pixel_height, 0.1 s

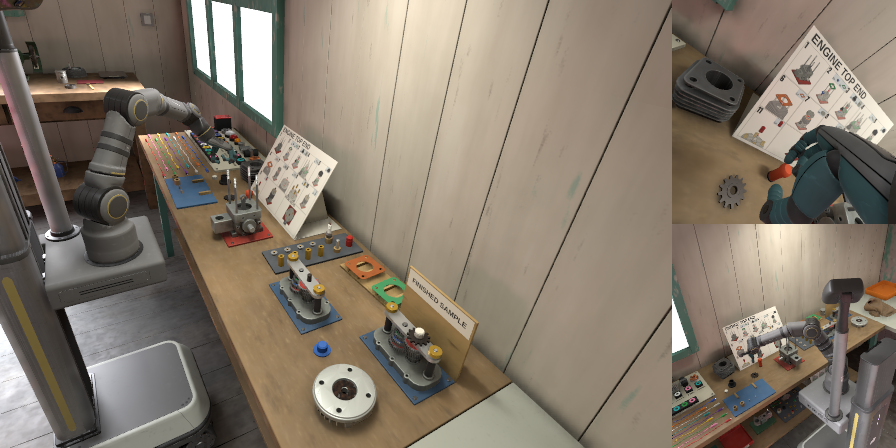R -375 581 1371, 0 100 0, 99 0 15, 18, tips 13 18 91, 14 60 91, 5 37 63. Base. Camera 726, 4 51 86, 100 -8 0

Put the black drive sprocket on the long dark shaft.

R226178085500500500499t500500500i500500500m500500500 B500500500
